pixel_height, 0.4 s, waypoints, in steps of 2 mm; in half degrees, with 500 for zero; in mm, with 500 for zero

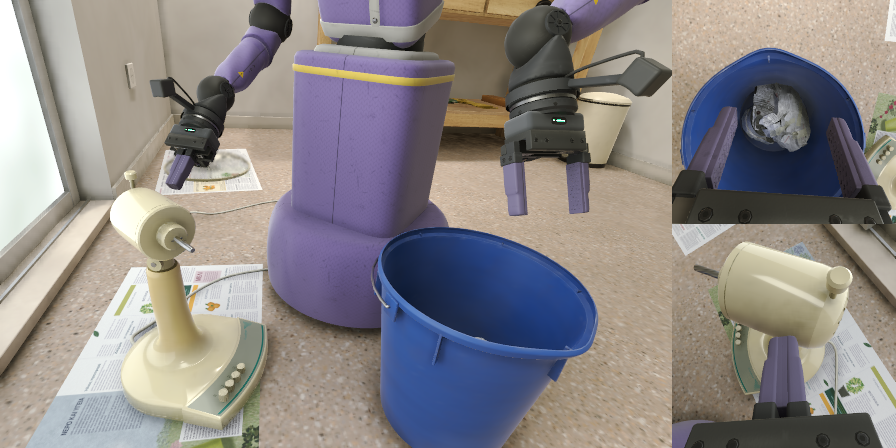R -234 212 537, -17 63 -76, -98 0 22, 0. L 237 138 357, 11 87 -48, -97 0 -23, 68. Camera 534, 3 45 89, 100 -7 0

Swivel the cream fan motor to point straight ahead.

R173181160500500500500 L548203198500500500500
